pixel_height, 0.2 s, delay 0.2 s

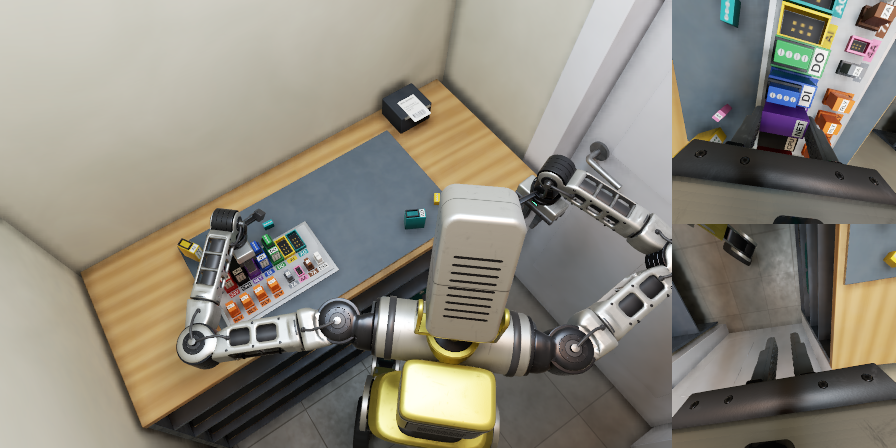R 416 1116 603, 0 100 0, -60 0 80, 20. L -323 1207 559, 0 100 0, 54 0 -84, 55. Base. Camera 1301, -6 88 48, 100 6 0

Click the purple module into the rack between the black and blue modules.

R529219185 L247261068500500500491 B500500500
